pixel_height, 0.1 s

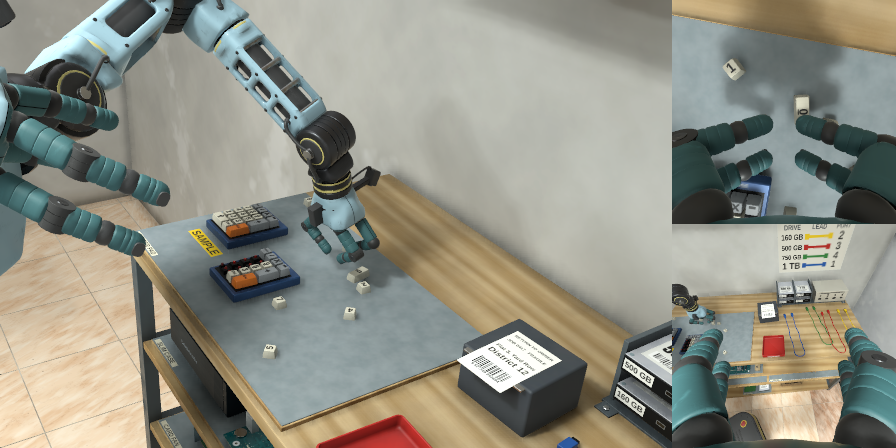R -144 241 504, 78 48 40, 46 1 -89, 112, tips 19 -66 131, 19 66 131, -19 66 131, -19 -66 131. L 45 659 1114, 17 97 16, 65 1 -76, 17, tips 19 17 109, 19 -16 109, -19 -18 109, -19 18 109. Base. Camera 705, 2 48 88, 100 -5 0

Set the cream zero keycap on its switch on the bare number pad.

R111174464 L367259034497493502501t500501500i500500500m500501500r500499500 B500500500
